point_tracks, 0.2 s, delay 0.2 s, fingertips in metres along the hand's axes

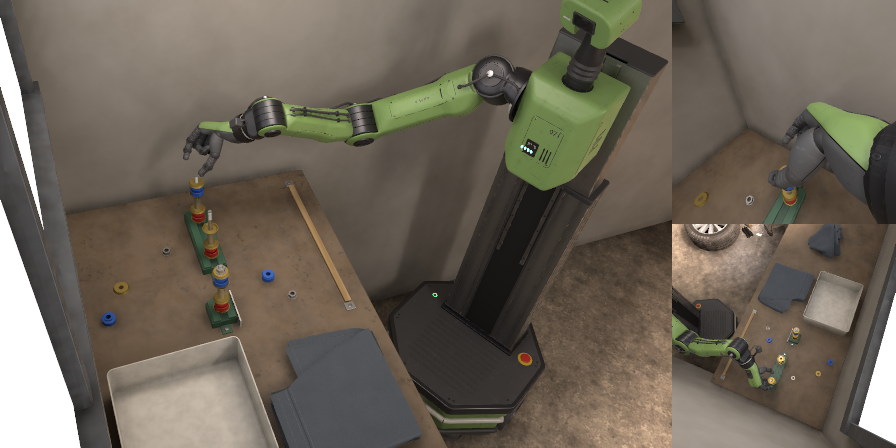R -326 -143 1568, -54 79 28, -64 -61 47, 31, tips 15 14 125, 15 78 126, 6 43 74, -10 40 66. Base. Camera 2109, 11 -68 -73
0: (219.6, 118.0, 1.535)
1: (199.9, 167.6, 1.556)
2: (187.8, 155.0, 1.580)
3 thumb: (0.015, 0.014, 0.125)
4 index: (0.015, 0.078, 0.126)
5 middle: (0.006, 0.043, 0.074)
6 ring: (-0.010, 0.040, 0.066)
base: (0.000, 0.000, 0.000)

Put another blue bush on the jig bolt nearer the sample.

0: (220.9, 116.6, 1.535)
1: (200.0, 165.2, 1.558)
2: (189.8, 154.7, 1.578)
5 middle: (0.006, 0.043, 0.075)
6 ring: (-0.010, 0.040, 0.067)
base: (0.022, 0.000, -0.012)
